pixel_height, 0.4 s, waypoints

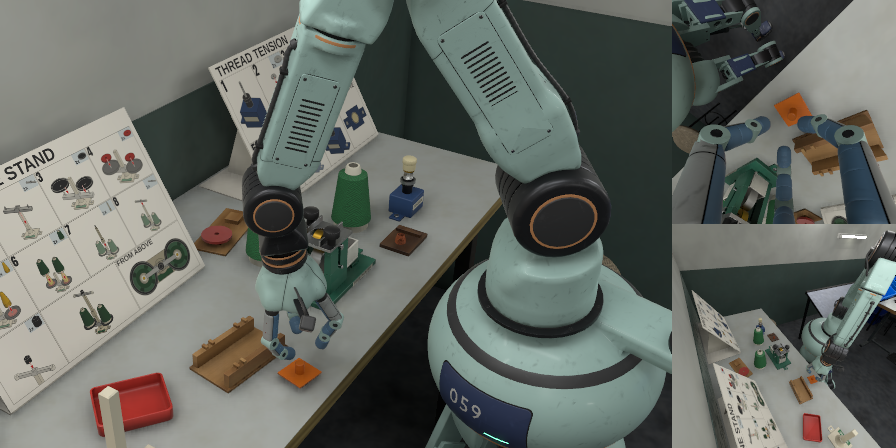R -26 738 899, 15 98 13, -97 12 23, 37, tips 0 -26 146, 23 13 147, -23 14 147. Base. Camera 808, 2 52 85, 100 -3 0

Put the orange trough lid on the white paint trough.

R301339068499498500501t500500500i500500499m499500500 B500500500
